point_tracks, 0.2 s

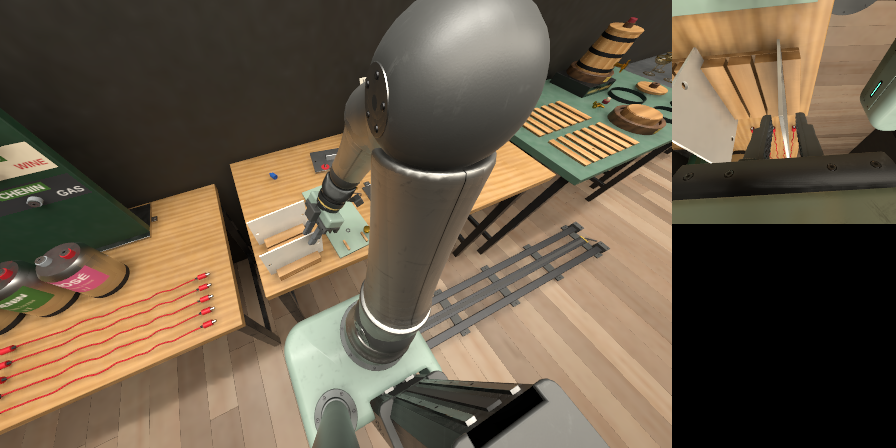R -74 34 634, -44 68 59, 47 73 -49, 26. Base. Camera 676, 0 -56 -83
0: (326.8, 204.1, 0.564)
1: (305.7, 228.8, 0.646)
2: (312.5, 241.3, 0.623)
base: (0.000, 0.000, 0.000)

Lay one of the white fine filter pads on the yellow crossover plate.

0: (326.8, 204.1, 0.564)
1: (306.1, 229.5, 0.644)
2: (312.1, 240.5, 0.624)
